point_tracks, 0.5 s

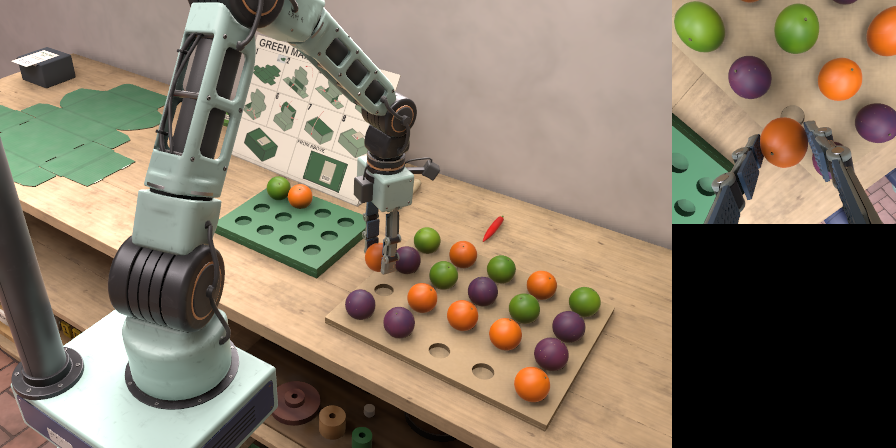R 80 53 1255, -2 82 57, 44 51 -74, 51. Base. Camera 842, 0 -83 -56
0: (382.5, 196.0, 1.188)
1: (369.7, 241.6, 1.282)
2: (388.6, 262.9, 1.229)
base: (0.000, 0.000, 0.000)

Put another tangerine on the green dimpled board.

0: (340.9, 161.9, 1.235)
1: (327.9, 210.6, 1.323)
2: (352.8, 225.3, 1.282)
